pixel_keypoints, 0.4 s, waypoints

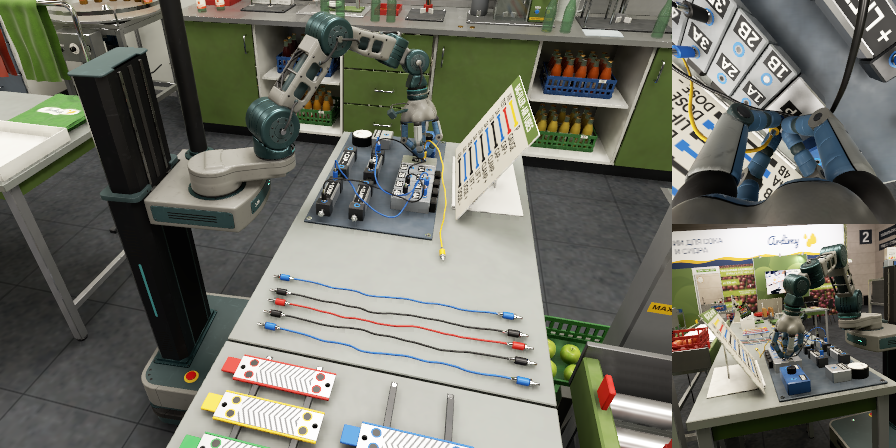R 261 -221 1429, 14 91 38, 27 -41 87, 8, tips 0 -18 156, 9 0 153, 0 9 154, -18 0 156. Base. Camera 1584, -1 -81 -59

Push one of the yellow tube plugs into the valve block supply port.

R581338505583397508583396502t500522488i475500481m500476482r532500479 B500500500
